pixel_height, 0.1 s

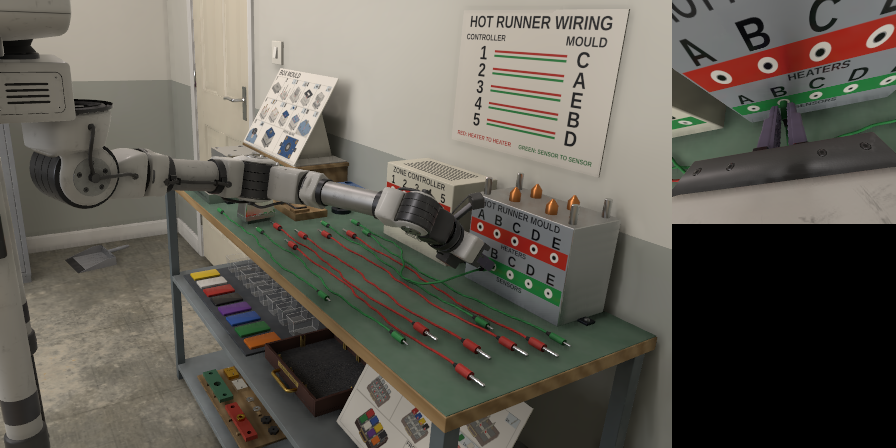R 310 437 1074, 70 58 43, 51 1 -86, 11. Base. Camera 505, 1 32 95, 100 -3 0

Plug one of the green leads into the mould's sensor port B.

R482262068500499501513 B500500500
